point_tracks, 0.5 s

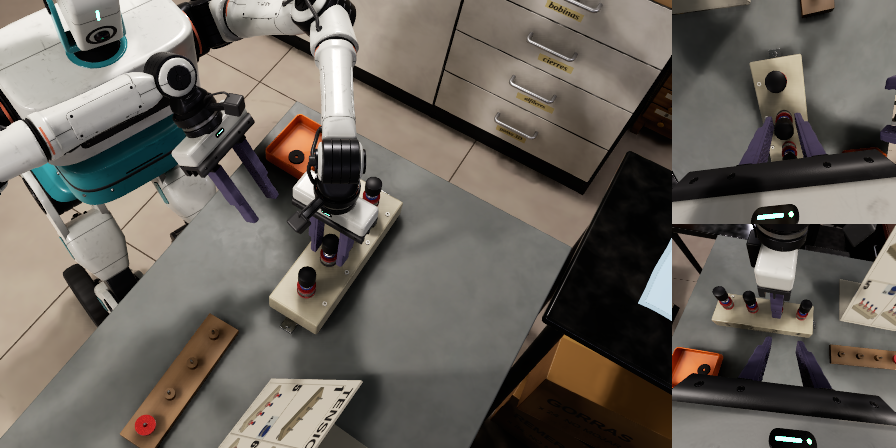R -126 -34 1151, 43 69 57, -53 71 -46, 46. L -11 45 1196, -6 51 86, -84 -49 23, 40. Base. Camera 1135, 6 -51 -86
0: (220.0, 147.1, 1.082)
1: (269.9, 188.5, 1.166)
2: (246.7, 216.4, 1.136)
10: (333.0, 212.4, 1.093)
11: (314.0, 240.5, 1.202)
12: (343.5, 258.0, 1.189)
base: (0.000, 0.000, 0.000)

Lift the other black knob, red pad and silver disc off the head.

0: (220.0, 147.2, 1.082)
1: (270.0, 188.7, 1.166)
2: (246.8, 216.5, 1.136)
10: (333.2, 213.6, 1.095)
11: (327.9, 234.9, 1.213)
12: (329.4, 265.8, 1.183)
